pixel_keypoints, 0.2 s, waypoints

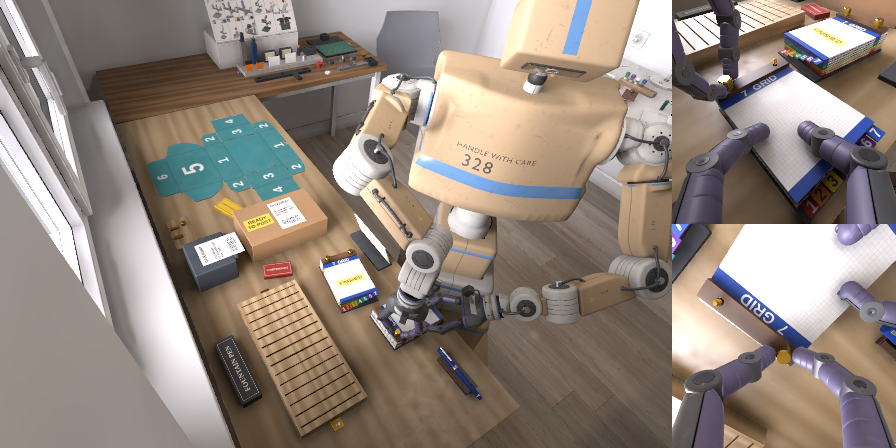R 149 259 955, -7 69 72, 93 31 -20, 14, tips 0 -15 145, 0 15 146. L 225 231 1003, -89 20 40, 15 -71 68, 24, tips 0 20 147, 0 -20 147. Base. Camera 914, 7 -69 -72

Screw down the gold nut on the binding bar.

R570619499556659494566657505t500500500i500500500 L635627504587623506587650501t500500499i500497500 B500500500
